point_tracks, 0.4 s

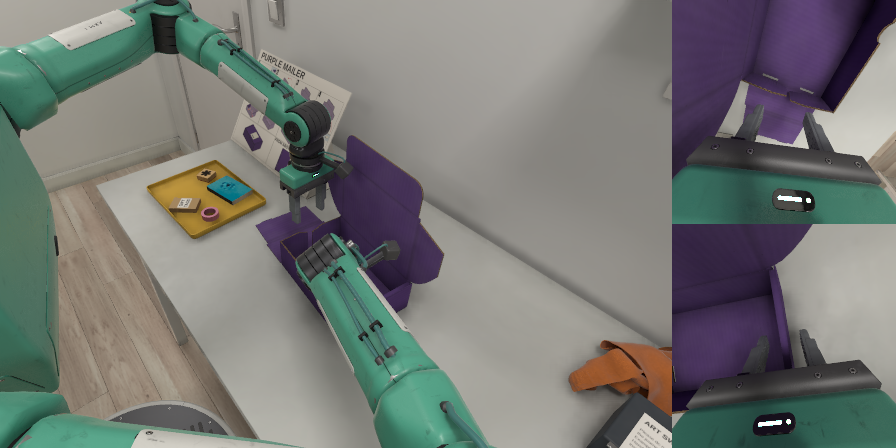R 67 161 744, 38 49 78, 55 56 -62, 46. L -61 -30 873, -3 76 65, -72 44 -54, 59. Base. Camera 660, 2 -76 -65
0: (347.5, 285.2, 0.650)
1: (360.0, 296.5, 0.765)
2: (381.2, 320.8, 0.724)
10: (306.4, 163.1, 0.795)
11: (293.6, 217.2, 0.852)
12: (320.5, 202.1, 0.894)
base: (0.000, 0.000, 0.000)

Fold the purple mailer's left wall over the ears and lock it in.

0: (354.9, 250.5, 0.626)
1: (354.6, 277.8, 0.735)
2: (376.3, 302.0, 0.694)
10: (291.1, 151.1, 0.831)
11: (286.8, 206.8, 0.880)
12: (299.8, 187.4, 0.937)
